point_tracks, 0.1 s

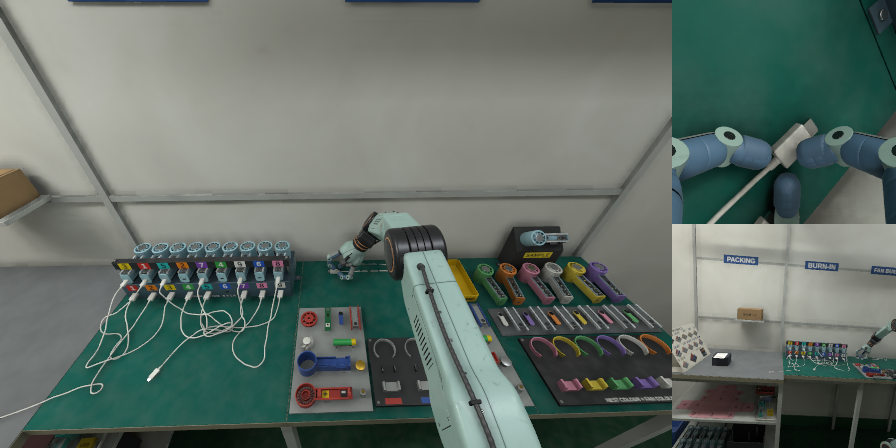R 3 176 984, -52 67 53, -39 -74 55, 19, tips 0 -18 132, 16 9 133, -13 10 132. Base. Camera 731, 0 -81 -59
0: (353.6, 250.0, 0.921)
1: (337.9, 274.0, 0.973)
2: (333.8, 265.4, 0.995)
3: (0.000, -0.018, 0.132)
4: (0.016, 0.009, 0.133)
5: (-0.013, 0.010, 0.132)
base: (0.000, 0.000, 0.000)

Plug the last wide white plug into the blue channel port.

0: (353.7, 250.8, 0.923)
1: (338.0, 275.0, 0.974)
2: (333.6, 265.6, 0.998)
3: (0.000, -0.019, 0.133)
5: (-0.020, 0.007, 0.134)
